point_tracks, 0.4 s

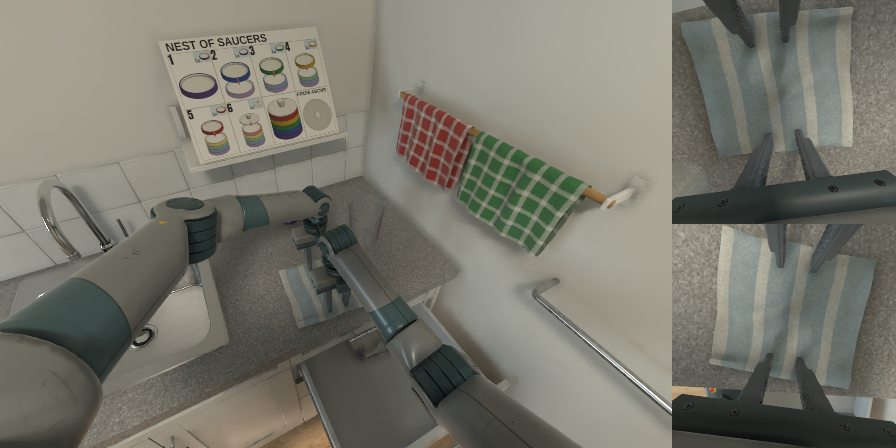R 3 229 857, -1 72 70, 92 -26 28, 39. L -61 129 963, -2 72 70, -92 27 -30, 40. Base. Head 10 42. Camera 1672, 0 -74 -67
0: (336.7, 278.3, 0.773)
1: (326.5, 306.5, 0.849)
2: (345.6, 299.5, 0.866)
10: (314.9, 237.5, 0.880)
11: (307.3, 265.9, 0.955)
12: (324.6, 260.2, 0.972)
base: (0.000, 0.000, 0.000)
head: (0.173, 0.734)

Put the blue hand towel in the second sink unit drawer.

0: (336.6, 279.6, 0.778)
1: (326.4, 307.6, 0.853)
2: (345.5, 300.6, 0.870)
10: (315.1, 239.0, 0.884)
11: (307.5, 267.2, 0.959)
12: (324.8, 261.5, 0.977)
head: (0.171, 0.734)
